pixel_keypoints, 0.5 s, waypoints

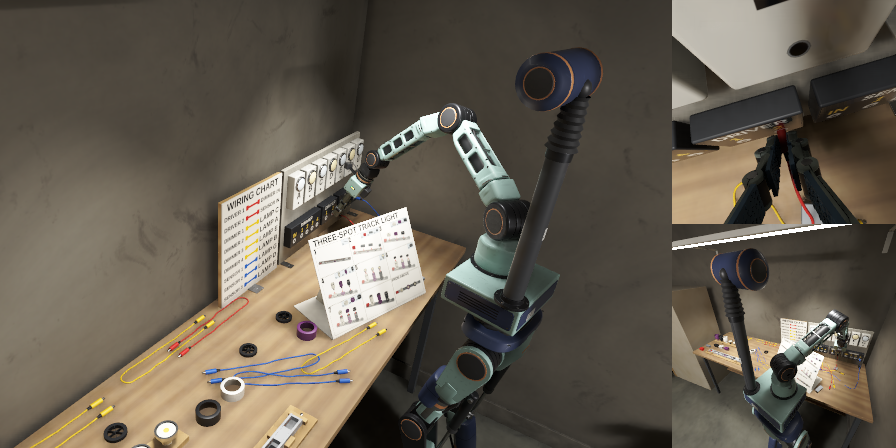R 10 -51 2034, -49 63 60, 50 -36 79, 10. Base. Camera 1036, 10 -87 -48

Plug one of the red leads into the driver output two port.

R517449500499482497504476503 B500500500
